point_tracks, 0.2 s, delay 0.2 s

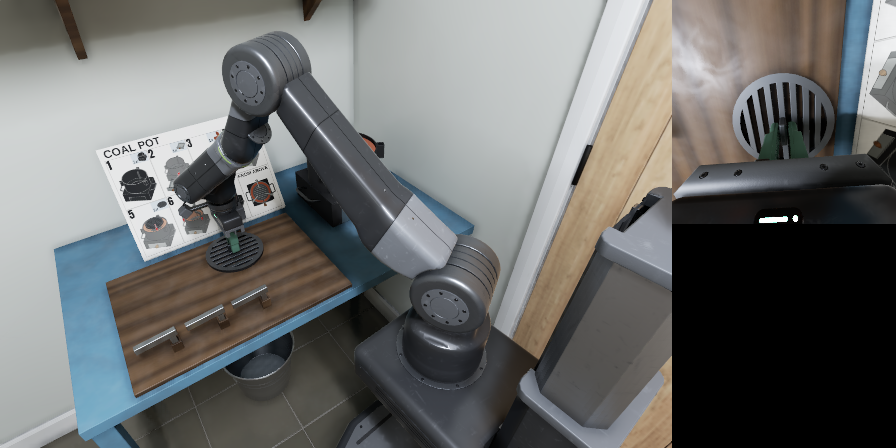R -268 56 1030, 3 78 62, -55 -51 67, 13. Base. Camera 1473, -3 -78 -62
0: (222.8, 207.2, 0.956)
1: (234.9, 247.7, 1.019)
2: (230.3, 240.9, 1.041)
base: (0.000, 0.000, 0.000)

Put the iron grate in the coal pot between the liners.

0: (222.6, 201.9, 0.948)
1: (233.9, 241.7, 1.016)
2: (231.0, 237.6, 1.029)
